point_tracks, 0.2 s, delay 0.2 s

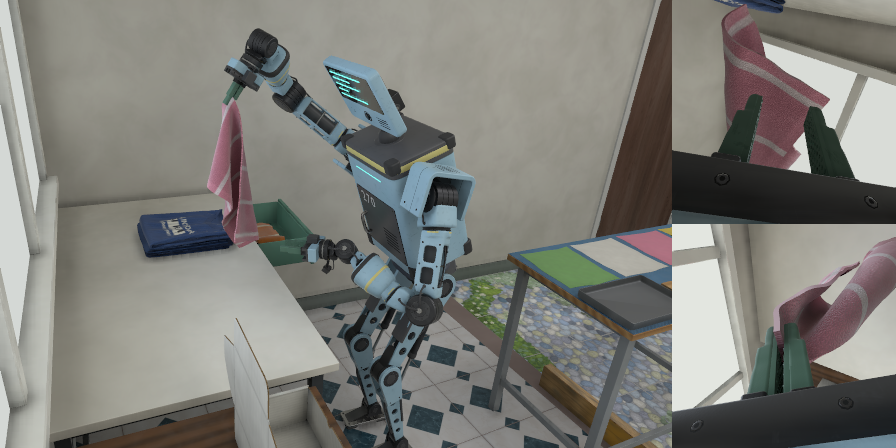R -333 -379 1675, -53 85 8, 62 32 72, 3. L -165 72 1796, -96 -8 25, -27 38 -89, 38. Base. Camera 1769, 6 -91 -40
0: (247.4, 67.2, 1.666)
1: (224.7, 99.1, 1.667)
2: (230.3, 102.6, 1.683)
10: (319.9, 248.1, 1.766)
11: (282.4, 248.4, 1.771)
12: (288.4, 241.2, 1.822)
base: (0.000, 0.000, 0.000)

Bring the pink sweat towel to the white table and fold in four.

0: (245.4, 67.9, 1.662)
1: (223.0, 100.0, 1.663)
2: (227.4, 102.7, 1.681)
10: (319.9, 248.2, 1.766)
11: (282.4, 248.4, 1.771)
12: (288.4, 241.2, 1.822)
